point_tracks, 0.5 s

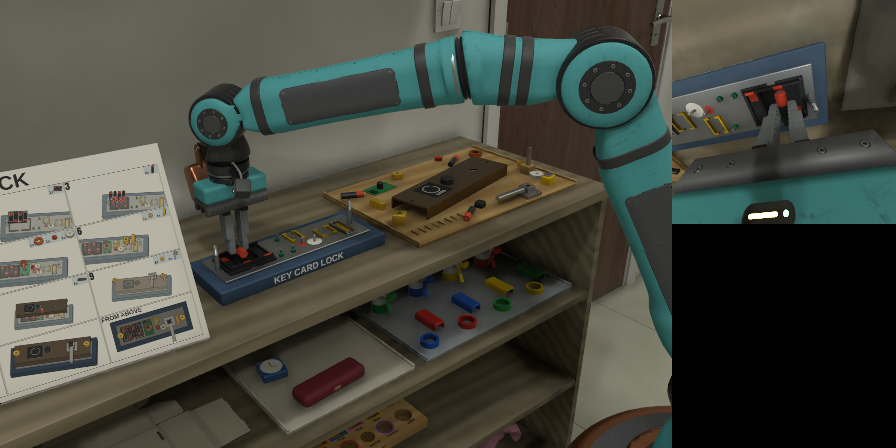R -167 34 1154, 4 90 44, -81 28 -51, 13. Base. Camera 592, -4 -90 -43
0: (228.2, 176.7, 1.102)
1: (244.2, 240.1, 1.162)
2: (227.1, 245.8, 1.145)
base: (0.000, 0.000, 0.000)

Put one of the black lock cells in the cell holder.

0: (229.8, 178.1, 1.105)
1: (242.4, 242.3, 1.163)
2: (231.8, 245.8, 1.152)
